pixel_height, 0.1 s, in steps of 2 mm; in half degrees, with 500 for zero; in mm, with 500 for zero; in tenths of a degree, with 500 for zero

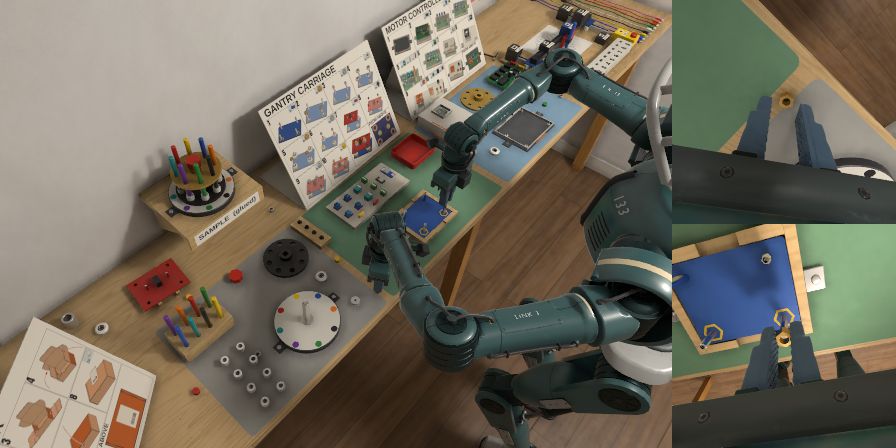R 284 1028 903, 0 100 0, 68 0 73, 13. L 100 1056 664, -2 100 0, -25 -1 -97, 24. Base. Camera 1946, 0 78 62, 100 0 0

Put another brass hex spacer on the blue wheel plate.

R445200455500500500487 L379280445
